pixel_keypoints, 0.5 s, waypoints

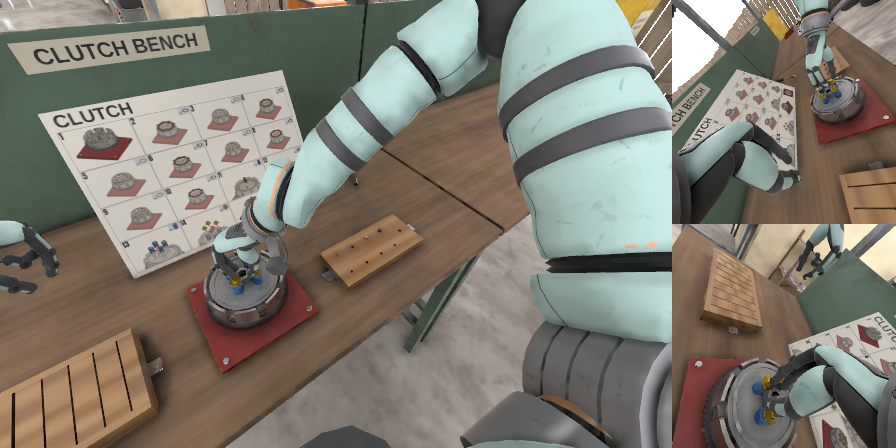R -159 79 489, -4 70 71, -99 -15 9, 17, tips 12 25 105, 20 54 106, 5 54 105. L -379 69 369, -4 70 72, -39 65 -65, 5, tips 13 -27 105, 13 -52 106, 6 -37 62. Base. Head -29 41. Camera 550, 5 -70 -71

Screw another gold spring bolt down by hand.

R378497482406563508386582460t500501499i500500500m500501501 L128477499189593495214567503t500500500i500500500m500500500 B500500500
